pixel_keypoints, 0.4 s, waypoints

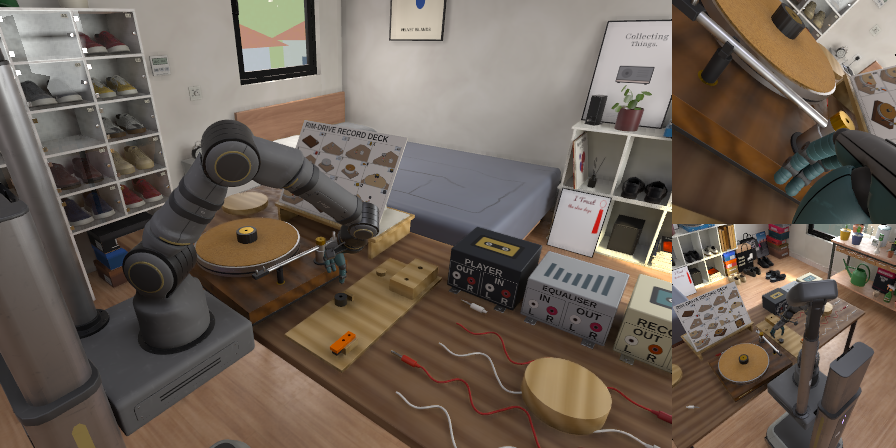R 0 124 1005, 2 90 44, -47 -38 79, 44, tips 12 11 105, 18 68 105, 3 68 105. Base. Camera 1417, -2 -90 -44

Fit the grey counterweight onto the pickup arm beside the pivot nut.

R502536495511610493495589496t500501500i500499500m500499500 B500500500
